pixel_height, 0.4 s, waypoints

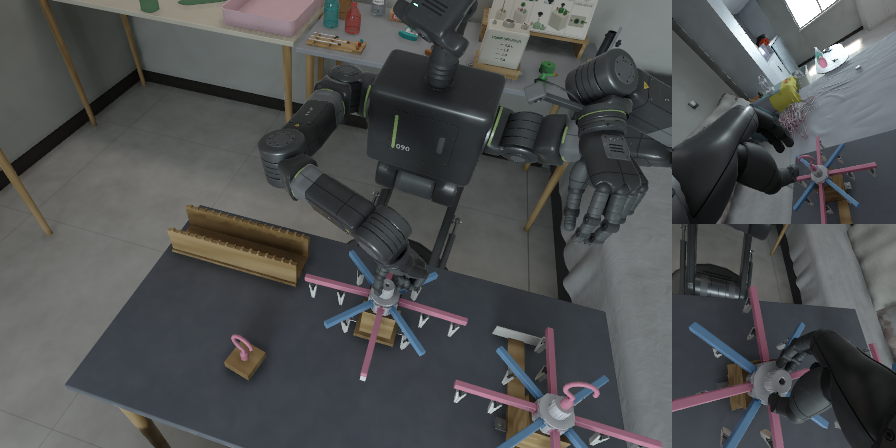R 146 712 498, -17 98 -11, 82 20 54, 36, tips 14 22 124, 23 72 125, 6 73 125, -10 41 65, -21 39 59. L 379 441 421, -7 94 -34, 0 34 94, 23, tips 15 -27 125, 24 -65 126, 7 -66 125, -10 -40 66, -22 -39 59. Base. Camera 861, 4 73 68, 100 -6 0

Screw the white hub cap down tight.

R387286149500490500501t500500500m500500500r500500500l500500500 L577228419500500500501t500500500i500500500m500500500r500500500l500500499 B500500500
